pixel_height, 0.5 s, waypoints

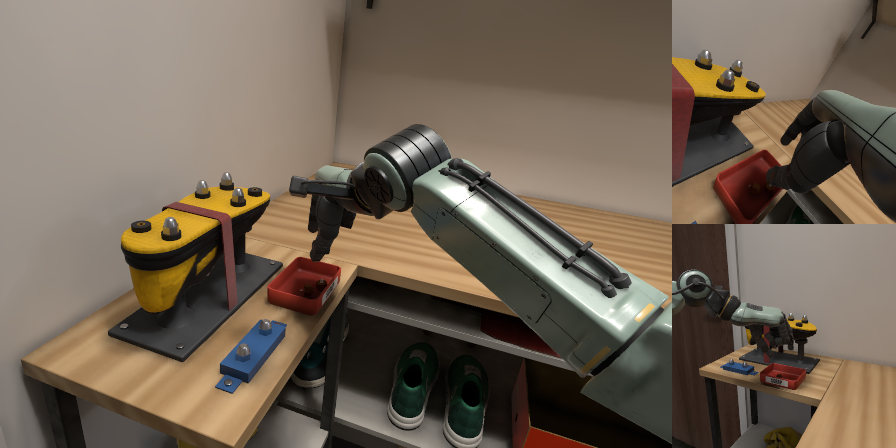R -6 279 595, -23 93 30, -13 -33 93, 24, tips 19 27 150, 20 88 152, 8 53 88, -13 48 79. Camera 386, 3 39 92, 100 -9 0

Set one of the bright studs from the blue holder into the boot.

R315236107500500500558t500459498i500536497m500500501r500500500
